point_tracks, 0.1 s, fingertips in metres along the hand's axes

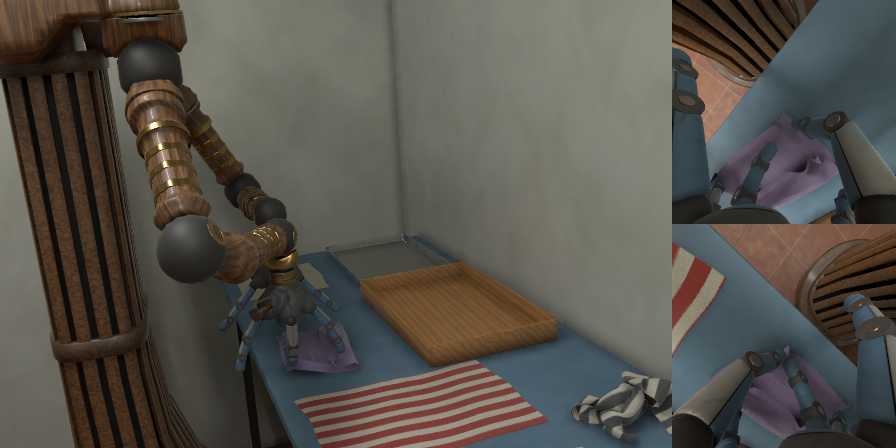R -102 299 1559, 8 96 26, -25 -23 94, 0, tips 0 -9 180, 115 0 177, 1 10 181, -115 0 177. L -137 247 1731, 8 96 26, -25 -24 94, 37, tips 0 28 179, 144 0 160, 0 -28 179, -143 0 160. Base. Camera 725, -8 -96 -26
0: (284.9, 305.7, 1.528)
1: (291.1, 356.8, 1.550)
2: (289.4, 353.2, 1.569)
3 thumb: (0.000, -0.009, 0.180)
4 index: (0.115, 0.000, 0.177)
5 middle: (0.001, 0.010, 0.181)
6 ring: (-0.115, 0.000, 0.177)
10: (275.6, 276.4, 1.700)
11: (278.5, 317.2, 1.758)
12: (282.4, 325.6, 1.704)
13 thumb: (0.000, 0.028, 0.179)
14 index: (0.144, 0.000, 0.160)
15 middle: (0.000, -0.028, 0.179)
16 ring: (-0.143, 0.000, 0.160)
base: (0.000, 0.000, 0.000)

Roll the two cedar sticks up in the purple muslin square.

0: (284.5, 306.5, 1.528)
1: (290.6, 357.6, 1.550)
2: (289.0, 353.9, 1.569)
3 thumb: (0.000, 0.003, 0.174)
4 index: (0.116, 0.000, 0.177)
5 middle: (0.000, -0.007, 0.171)
10: (275.2, 277.0, 1.700)
11: (278.1, 317.8, 1.758)
12: (282.0, 326.2, 1.704)
13 thumb: (0.000, 0.029, 0.179)
14 index: (0.147, 0.000, 0.157)
15 middle: (0.000, -0.029, 0.179)
16 ring: (-0.146, 0.000, 0.157)
